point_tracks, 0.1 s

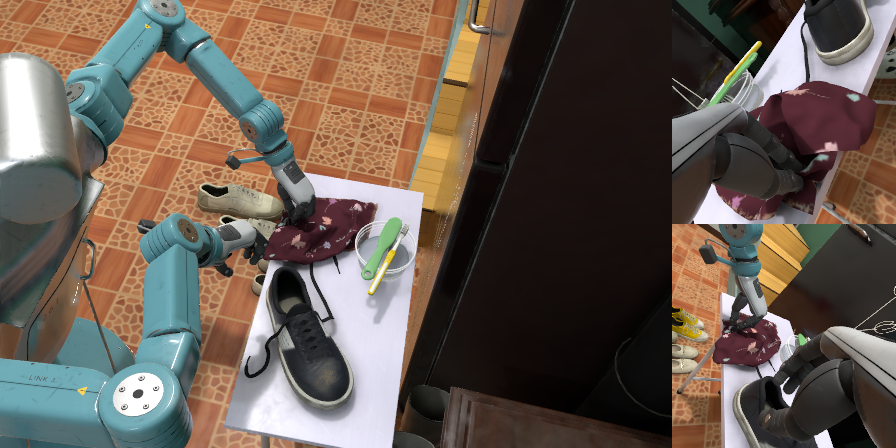R -168 67 1242, 1 56 83, 74 -56 37, 30, tips 15 24 124, 21 69 125, 4 69 126. L -85 -17 1513, -5 62 78, -78 -52 36, 0, tips 14 -38 126, 22 -49 125, 4 -47 126. Camera 1807, 6 -61 -79
0: (228.6, 223.5, 1.142)
1: (226.6, 270.3, 1.233)
2: (249.2, 253.6, 1.251)
3: (0.015, 0.024, 0.124)
4: (0.021, 0.069, 0.125)
5: (0.004, 0.069, 0.126)
10: (295.3, 177.1, 1.419)
11: (291.2, 212.7, 1.516)
12: (298.3, 217.6, 1.509)
13: (0.014, -0.038, 0.126)
14: (0.022, -0.049, 0.125)
15: (0.004, -0.047, 0.126)

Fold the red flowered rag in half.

0: (228.9, 223.6, 1.142)
1: (226.8, 270.3, 1.233)
2: (249.4, 253.6, 1.251)
4: (0.021, 0.069, 0.126)
5: (0.004, 0.070, 0.126)
10: (295.1, 177.5, 1.421)
11: (290.9, 213.0, 1.518)
12: (298.1, 217.9, 1.511)
13: (0.017, -0.066, 0.113)
14: (0.018, -0.032, 0.117)
15: (0.005, -0.039, 0.120)
